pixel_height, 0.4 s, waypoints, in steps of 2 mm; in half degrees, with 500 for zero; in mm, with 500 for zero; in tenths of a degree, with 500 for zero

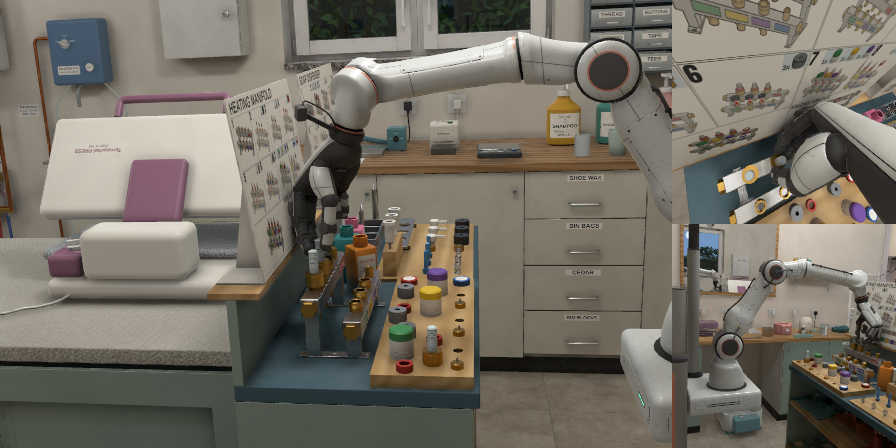R -51 395 1403, 1 92 -40, -52 35 78, 22, tips 21 45 176, 34 88 178, 9 89 178, -14 58 91, -30 55 83. Base. Camera 1435, -1 25 97, 100 5 0

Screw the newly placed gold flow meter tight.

R318241521500500501497t500502501i500496500m499497500r500499503l500500502 B500500500
